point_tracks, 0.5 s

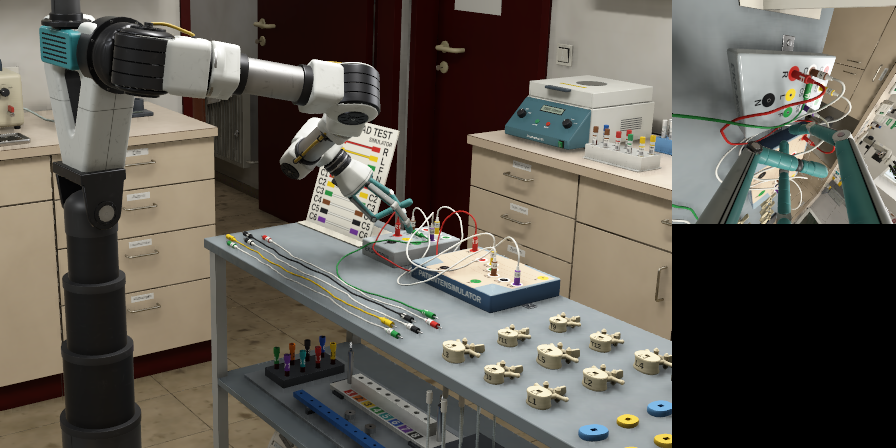R 154 13 2368, 69 68 25, 72 -67 -17, 43, tips 0 53 154, 14 8 200, -13 8 200. Base. Camera 763, 2 -96 -28
0: (367.1, 192.2, 2.338)
1: (393.2, 238.1, 2.373)
2: (413.8, 219.2, 2.363)
3: (0.000, 0.053, 0.154)
4: (0.014, 0.008, 0.200)
5: (-0.013, 0.008, 0.200)
base: (0.000, 0.000, 0.000)

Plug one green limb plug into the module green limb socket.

0: (371.8, 203.5, 2.344)
1: (395.5, 250.5, 2.378)
2: (416.9, 232.4, 2.369)
4: (0.013, 0.007, 0.200)
